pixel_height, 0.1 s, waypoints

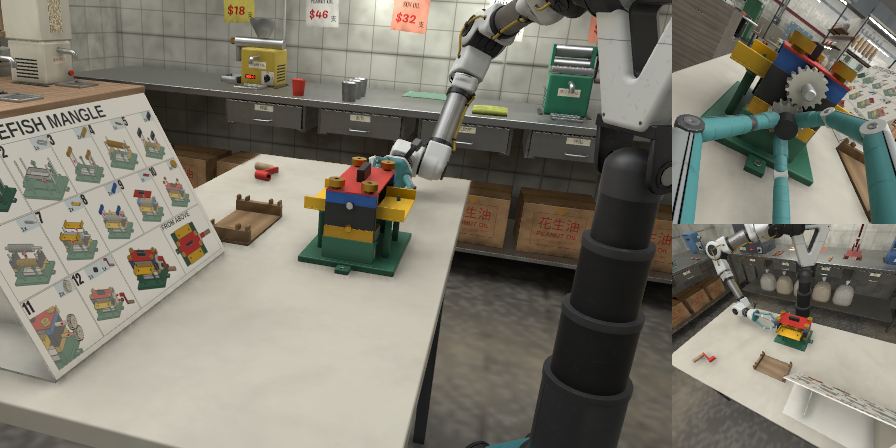R 102 341 1140, -30 6 -95, -95 -5 30, 16, tips 0 -11 197, 11 11 198, -15 5 199. Base. Camera 413, 2 34 94, 100 -6 0

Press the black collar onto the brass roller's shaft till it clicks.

R375194072502499500540t499534484i461465474m553481470 B500500500
